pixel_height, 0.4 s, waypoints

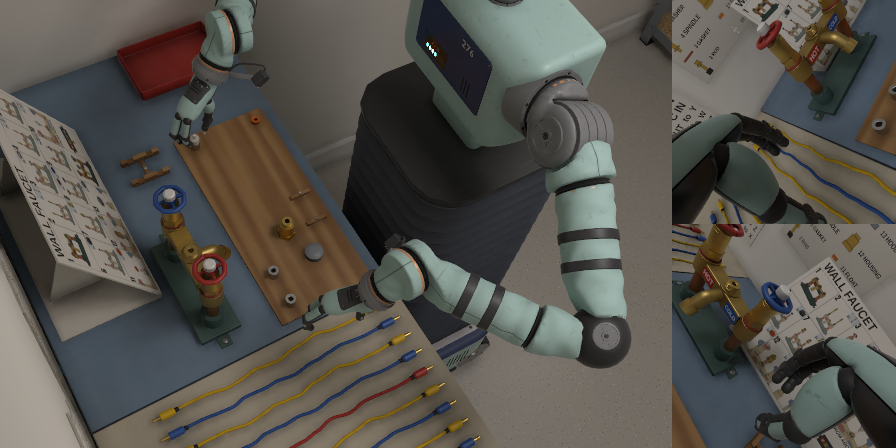R -133 1263 928, 0 100 -1, -67 -1 -74, 31, tips 13 18 104, 20 61 105, 5 61 105. L 120 1304 596, 0 100 0, 98 0 18, 71, tips 13 2 105, 20 -81 105, 5 -81 105. Base. Camera 1458, 8 86 51, 100 -9 0

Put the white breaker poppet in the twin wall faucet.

R193113147501508500499t500500500m500500500 L334318153500500500501i500500500m500501500 B500500500
